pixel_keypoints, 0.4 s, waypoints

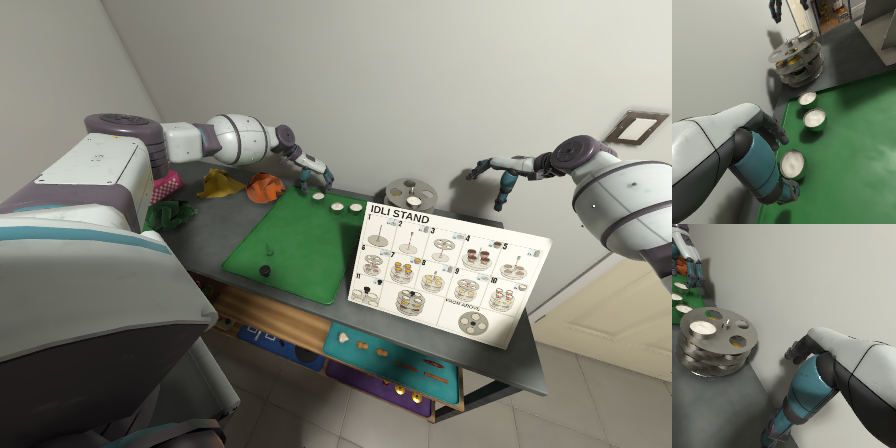R 501 -113 754, -6 57 82, -27 -80 54, 119, tips 21 -14 152, 30 130 154, 6 130 154. L -84 -149 970, 1 72 69, -98 14 -13, 66, tips 22 -15 153, 34 -101 155, 9 -101 154. Base. Head 42 43. Camera 630, 0 -73 -69

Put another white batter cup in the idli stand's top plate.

R671406499t500500500i500500500m500500500 L479419519t500500500i500500500m500500500 B500500500 E500500
